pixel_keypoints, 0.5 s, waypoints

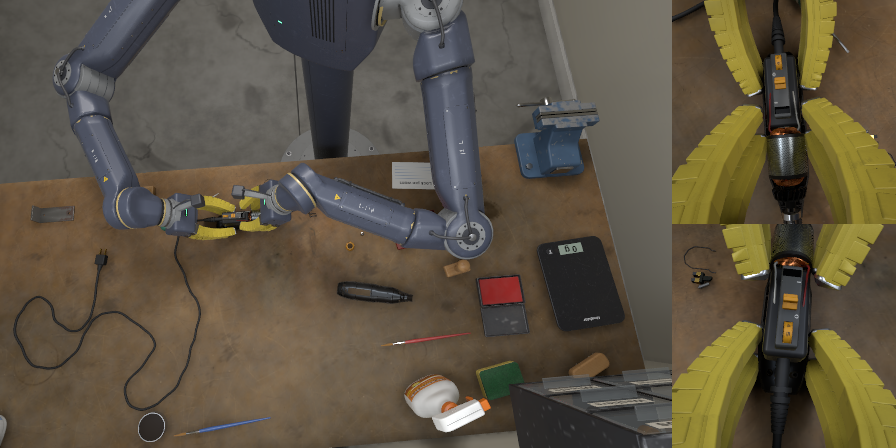R -274 -6 995, 70 12 71, 7 97 -23, 38. L -218 -19 962, -64 22 73, -7 -97 23, 31. Camera 991, 0 -23 -97

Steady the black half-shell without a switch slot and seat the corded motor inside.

R348486501393481500394509502 L437471511413478509413502512
